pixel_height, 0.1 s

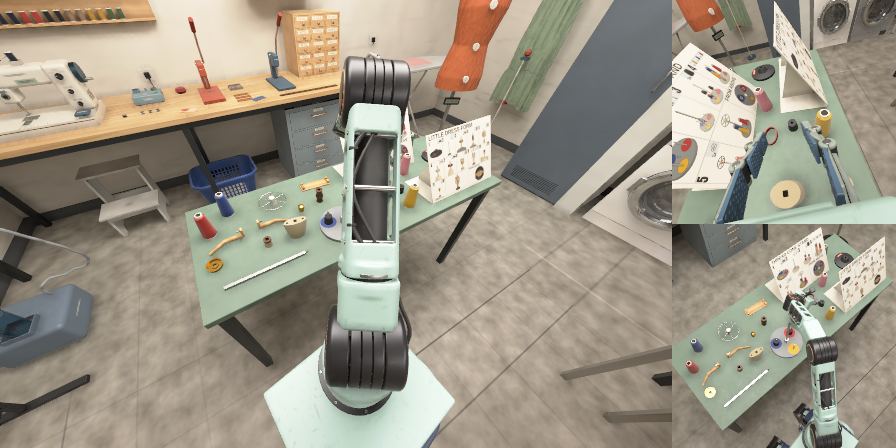R 196 479 787, 59 67 45, 61 0 -79, 60. Base. Camera 705, 0 74 67, 100 0 0

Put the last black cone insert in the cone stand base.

R392161196500493501500 B500500500
